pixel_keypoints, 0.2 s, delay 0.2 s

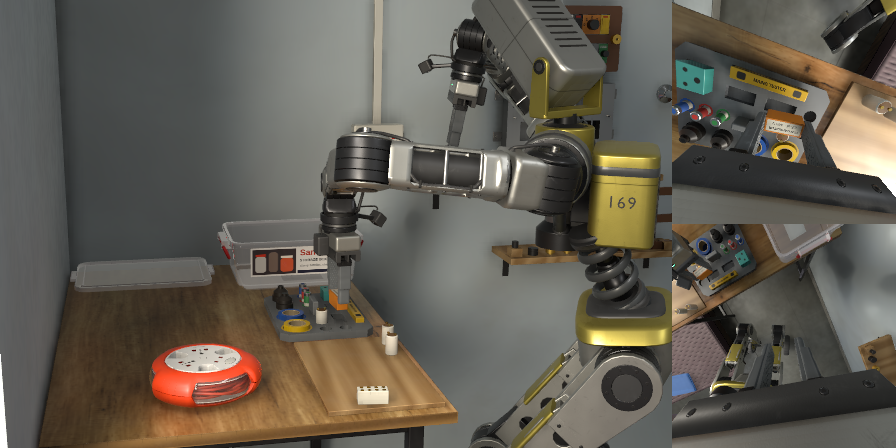R 238 -173 1952, -18 96 22, 2 -22 97, 30. L 5 128 1786, -1 97 23, 30 22 -93, 49. Base. Camera 594, 1 -97 -23

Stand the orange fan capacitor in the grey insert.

R628285500 L503522506506623508499608505 B500500500
